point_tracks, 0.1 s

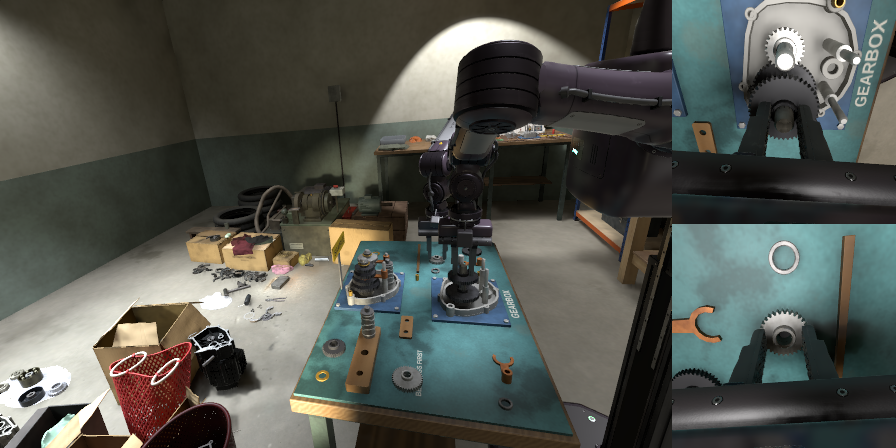R 315 96 1035, 10 93 35, -96 0 27, 33. L 301 108 787, 10 93 35, 94 2 -34, 24. Base. Camera 508, -10 -93 -35
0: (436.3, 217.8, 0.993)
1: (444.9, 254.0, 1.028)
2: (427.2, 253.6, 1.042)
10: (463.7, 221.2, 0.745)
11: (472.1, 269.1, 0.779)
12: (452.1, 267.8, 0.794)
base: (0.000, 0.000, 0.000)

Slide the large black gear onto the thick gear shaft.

0: (436.2, 217.9, 0.993)
1: (444.7, 254.2, 1.028)
2: (427.1, 253.8, 1.042)
10: (463.6, 229.2, 0.751)
11: (469.4, 276.1, 0.788)
12: (453.9, 275.0, 0.799)
